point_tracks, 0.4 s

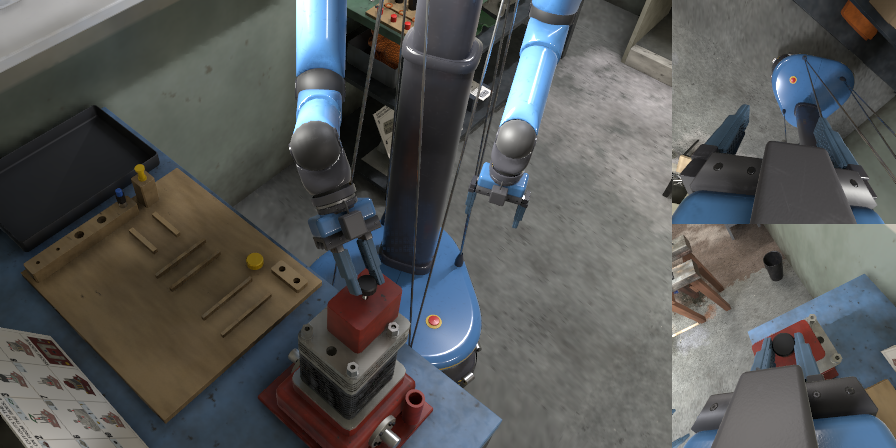R 45 89 1068, 34 93 17, -87 38 -32, 30. L 342 -23 1502, -2 63 78, -93 -29 21, 94. Base. Camera 2040, 2 -63 -78
0: (337.9, 208.7, 1.049)
1: (377.9, 274.1, 1.077)
2: (350.2, 287.1, 1.060)
10: (503.5, 174.8, 1.409)
11: (466.3, 204.9, 1.514)
12: (517.7, 219.9, 1.491)
base: (0.000, 0.000, 0.000)

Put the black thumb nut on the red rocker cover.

0: (337.8, 212.5, 1.055)
1: (374.9, 278.7, 1.081)
2: (352.8, 289.2, 1.068)
10: (503.4, 174.7, 1.409)
11: (466.3, 204.9, 1.514)
12: (517.6, 219.9, 1.491)
